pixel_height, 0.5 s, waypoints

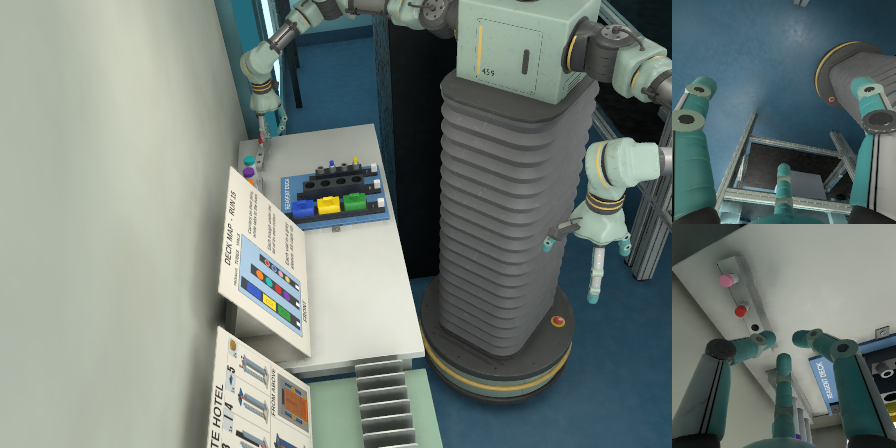R -317 1029 1581, 0 100 -1, 68 -1 -73, 22, tips 0 -19 147, 17 9 147, -16 9 147. L 389 864 776, 0 100 0, -76 0 65, 142, tips 0 82 147, 71 -41 147, -71 -41 147. Base. Camera 1136, -7 67 74, 99 11 0

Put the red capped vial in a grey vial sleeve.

R257131082501499501500i500500500m500500500 L587262272 B501500500
